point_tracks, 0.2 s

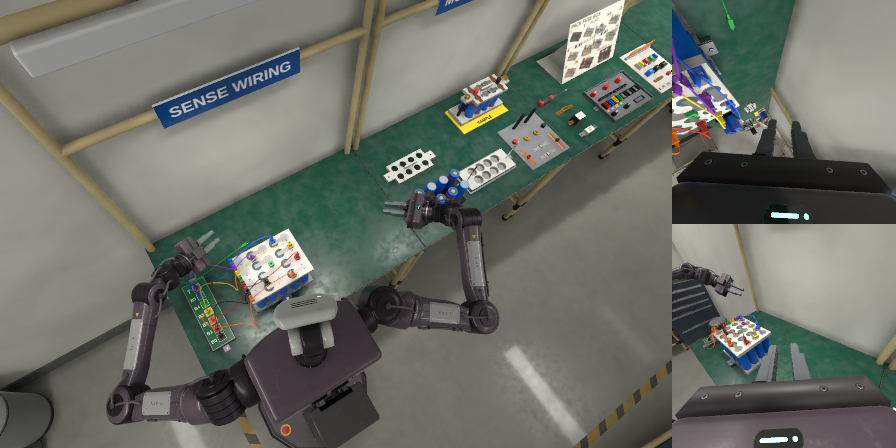R 174 -53 1350, -93 -10 35, 25 -87 42, 18. L -416 46 1353, 46 -56 69, -51 -80 -31, 21. Base. Camera 1560, 7 -42 -91
0: (422.7, 210.4, 1.308)
1: (385.6, 212.1, 1.342)
2: (387.8, 202.4, 1.358)
10: (186.2, 258.6, 1.270)
11: (207.9, 231.7, 1.347)
12: (215.3, 241.3, 1.360)
base: (0.000, 0.000, 0.000)

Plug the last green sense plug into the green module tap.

0: (422.8, 210.5, 1.308)
1: (385.7, 212.1, 1.342)
2: (388.0, 202.4, 1.358)
10: (197.3, 249.4, 1.322)
11: (219.0, 228.2, 1.412)
12: (225.7, 237.8, 1.417)
